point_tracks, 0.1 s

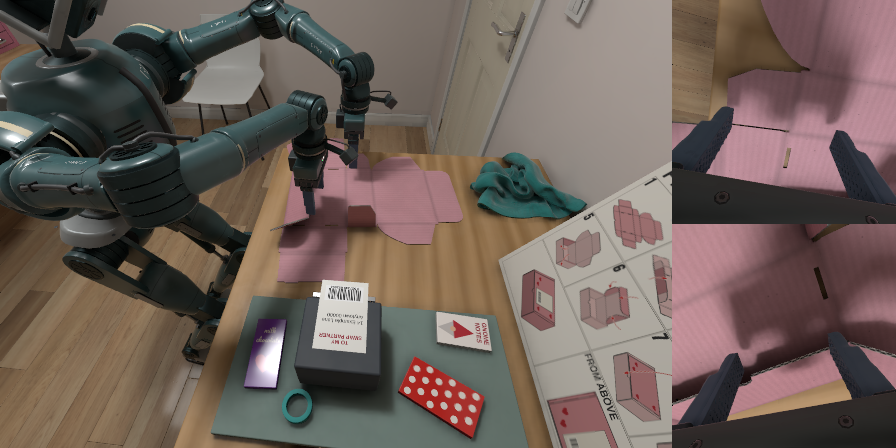R -48 -64 726, 3 67 74, -18 73 -66, 77. L 47 -187 835, 1 70 72, -8 71 -70, 88. Base. Camera 539, -2 -67 -74
0: (309.7, 150.9, 0.637)
1: (318.7, 181.4, 0.758)
2: (309.2, 210.0, 0.694)
10: (354.3, 108.2, 0.749)
11: (352.1, 163.9, 0.798)
12: (353.7, 141.0, 0.873)
base: (0.000, 0.000, 0.000)

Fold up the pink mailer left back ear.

0: (310.5, 157.3, 0.658)
1: (317.4, 185.9, 0.779)
2: (311.8, 214.2, 0.715)
10: (361.4, 109.6, 0.766)
11: (358.7, 164.2, 0.813)
12: (359.7, 142.0, 0.889)
base: (0.000, 0.000, 0.001)
